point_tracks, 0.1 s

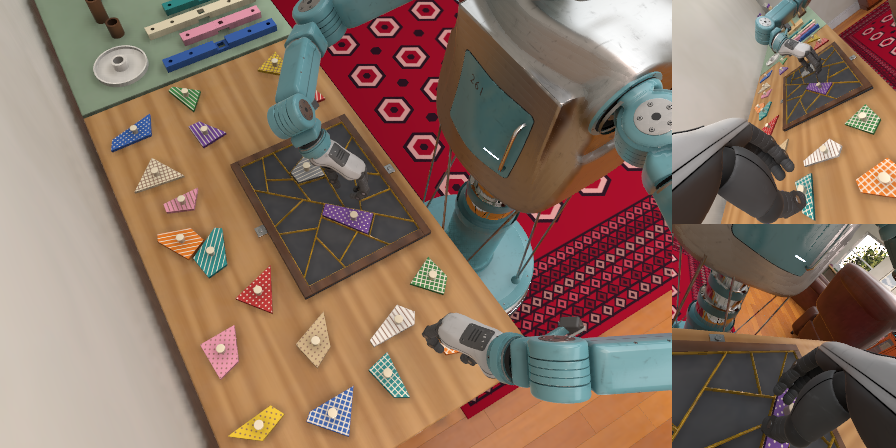R 22 -79 1094, 1 48 88, 92 34 -20, 26, tips 15 26 125, 21 67 125, 4 67 125. L 187 198 807, 1 48 88, 81 51 -29, 25, tips 15 -27 124, 21 -67 125, 4 -67 126. Base. Camera 986, -1 -48 -88
0: (346.0, 152.2, 0.988)
1: (335.5, 182.5, 1.098)
2: (355.5, 189.6, 1.089)
3: (0.015, 0.026, 0.125)
4: (0.021, 0.067, 0.125)
5: (0.004, 0.067, 0.125)
10: (470.8, 325.2, 0.702)
11: (466.1, 356.9, 0.801)
12: (441.3, 340.3, 0.814)
13: (0.015, -0.027, 0.124)
14: (0.021, -0.067, 0.125)
15: (0.004, -0.067, 0.126)
base: (0.000, 0.000, 0.000)

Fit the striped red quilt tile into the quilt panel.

0: (333.6, 121.5, 1.006)
1: (324.7, 154.4, 1.116)
2: (344.0, 160.8, 1.107)
10: (470.7, 324.8, 0.702)
11: (466.1, 356.6, 0.801)
12: (441.3, 340.0, 0.814)
13: (0.015, -0.026, 0.124)
